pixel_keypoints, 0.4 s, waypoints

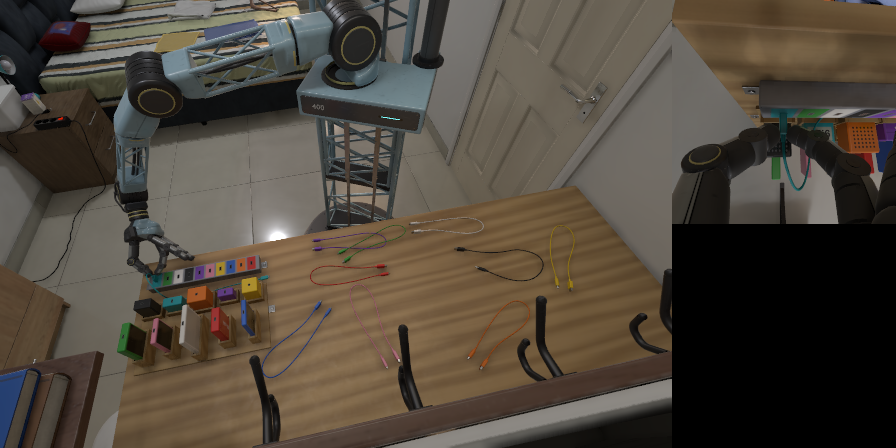R -623 157 1093, 26 97 0, 96 -26 6, 6, tips 0 -16 174, 30 121 161, 0 13 178, -30 126 155. Camera 1016, -4 -58 -81

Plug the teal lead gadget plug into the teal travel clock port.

R299491467303547467314541468t500497501i500504497m500504500r500498502
